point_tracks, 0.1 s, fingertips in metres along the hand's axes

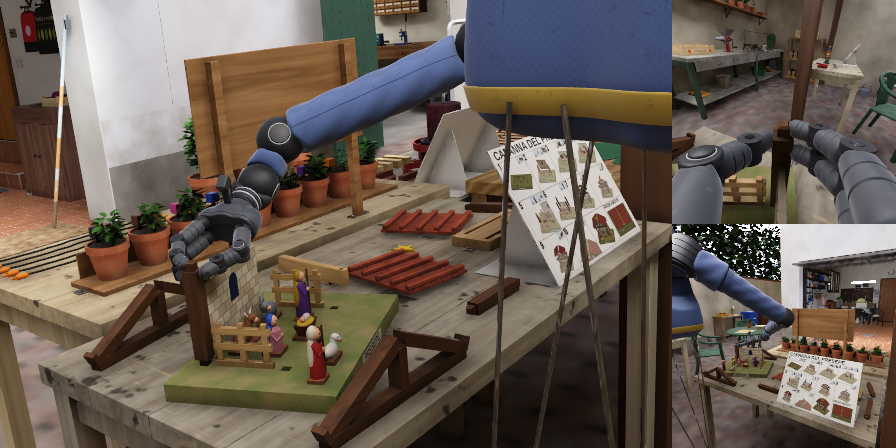R -221 70 1202, -29 54 -79, -94 -2 34, 15, tips 0 -22 176, 15 14 177, -15 18 177. Base. Camera 554, -9 -96 -26
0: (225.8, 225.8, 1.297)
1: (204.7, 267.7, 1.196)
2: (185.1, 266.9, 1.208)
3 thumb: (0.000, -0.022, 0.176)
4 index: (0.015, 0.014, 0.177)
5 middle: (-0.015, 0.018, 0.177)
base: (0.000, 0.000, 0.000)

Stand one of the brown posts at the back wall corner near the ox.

0: (226.2, 228.3, 1.298)
1: (200.8, 270.2, 1.200)
2: (189.7, 269.7, 1.207)
3 thumb: (0.000, -0.002, 0.168)
4 index: (0.015, -0.002, 0.171)
5 middle: (-0.015, 0.000, 0.170)
